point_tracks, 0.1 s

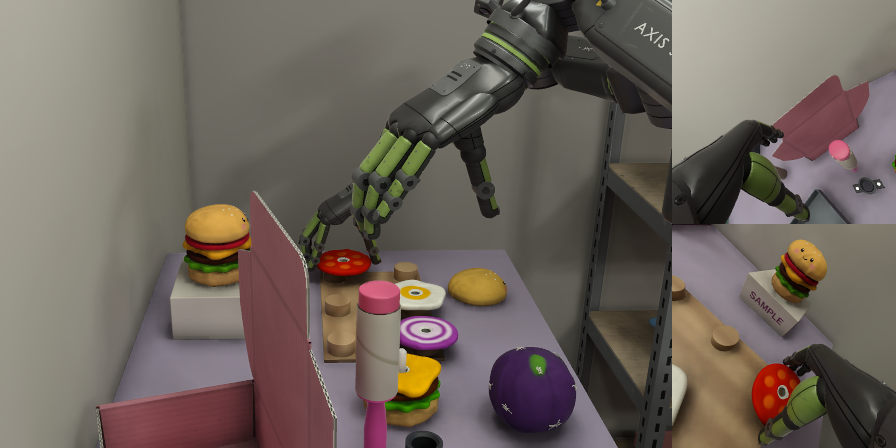R 10 61 1406, -1 93 37, -98 6 -18, 95, tips 15 -12 123, 21 100 126, 4 96 125, -13 94 121, -28 107 101. L 81 -11 739, 0 93 37, 97 -9 24, 96, tips 15 12 123, 21 -106 124, 4 -106 125, -13 -107 122, -28 -104 102. Base. Camera 611, 1 -93 -37
0: (341.8, 191.5, 1.362)
1: (373.9, 256.8, 1.416)
2: (307.1, 261.4, 1.396)
3: (0.015, -0.012, 0.123)
4: (0.021, 0.100, 0.126)
5: (0.004, 0.096, 0.125)
6: (-0.013, 0.094, 0.121)
7: (-0.028, 0.107, 0.101)
10: (433.1, 74.8, 0.695)
11: (487.4, 204.4, 0.753)
12: (364.0, 216.1, 0.725)
13: (0.015, 0.012, 0.123)
14: (0.021, -0.106, 0.124)
15: (0.004, -0.106, 0.125)
16: (-0.013, -0.107, 0.122)
17: (-0.028, -0.104, 0.102)
base: (0.000, 0.000, 0.000)

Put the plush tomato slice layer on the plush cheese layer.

0: (341.8, 191.6, 1.362)
1: (369.0, 257.2, 1.415)
2: (312.1, 261.1, 1.397)
3: (0.015, 0.001, 0.126)
4: (0.021, 0.099, 0.126)
5: (0.004, 0.095, 0.125)
6: (-0.013, 0.096, 0.121)
7: (-0.028, 0.105, 0.102)
10: (433.3, 74.7, 0.695)
11: (487.7, 204.3, 0.753)
12: (364.2, 216.1, 0.725)
